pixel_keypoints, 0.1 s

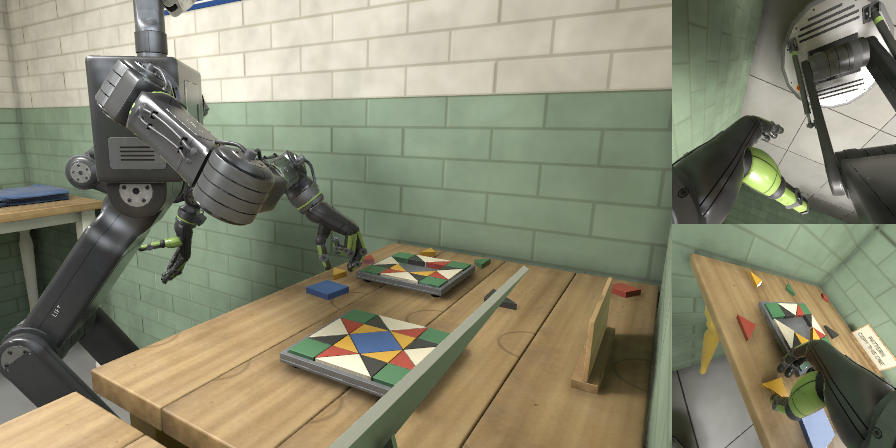R 7 84 997, 0 98 20, 100 0 0, 32, tips 15 23 124, 23 71 125, 6 71 125, -10 40 66, -21 39 60. L -496 109 1304, -84 51 -20, -35 -77 -53, 96, tips 15 12 123, 21 -106 124, 4 -106 125, -13 -107 122, -28 -104 102. Base. Camera 1135, 0 -98 -21

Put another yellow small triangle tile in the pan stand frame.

R502479501491563501513563501t500502500i500498500m500497500r500500500l500500500 L358524500307534500330580500
